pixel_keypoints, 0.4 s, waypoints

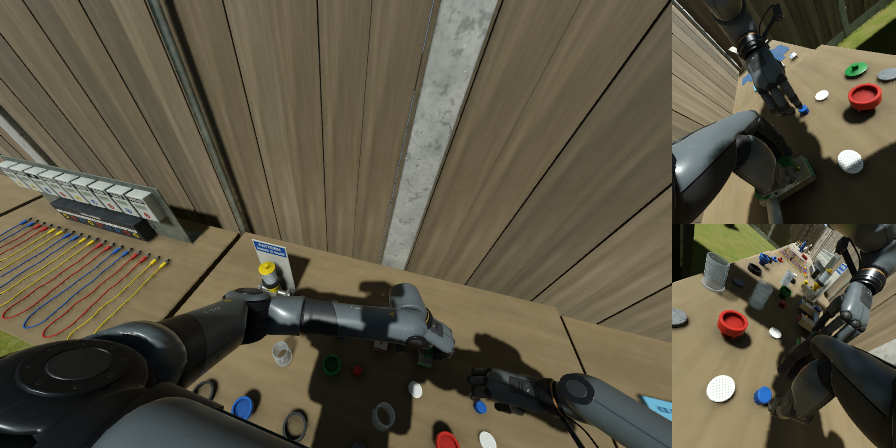R 382 444 565, 0 73 69, -88 -33 35, 37, tips 17 20 124, 26 73 125, 6 74 124, -15 74 121. L 261 357 623, 1 74 67, -96 -18 20, 17, tips 17 -29 123, 25 -61 124, 6 -64 125, -13 -55 121. Base. Camera 775, 0 -73 -68

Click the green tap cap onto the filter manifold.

R675745500664772497635750502t500500500i500500500m500500500r500500500 L606665508588690505597693510t502478493i499512496m500512495r500500500 B500500500
